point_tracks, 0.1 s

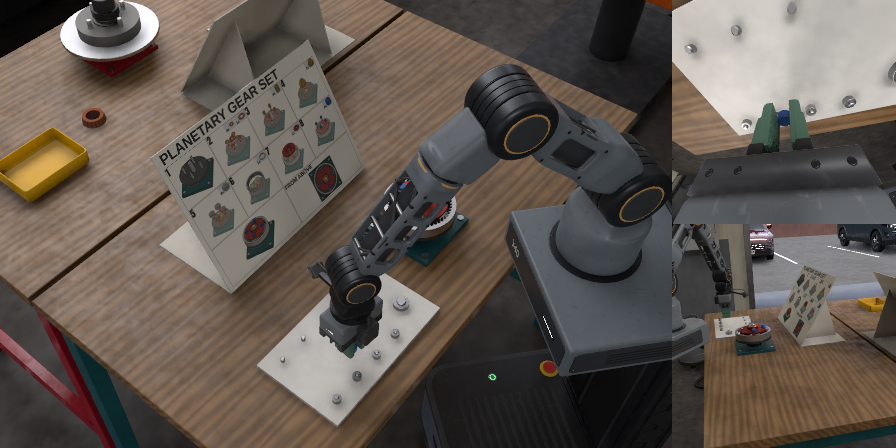R 24 200 1321, -1 65 76, 71 -53 47, 16. Base. Camera 1189, 0 -65 -76
0: (350.9, 300.5, 1.230)
1: (341.7, 347.8, 1.313)
2: (356.5, 335.0, 1.330)
base: (0.000, 0.000, 0.000)

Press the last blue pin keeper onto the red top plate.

0: (363.7, 278.4, 1.242)
1: (358.5, 326.7, 1.325)
2: (364.7, 314.3, 1.342)
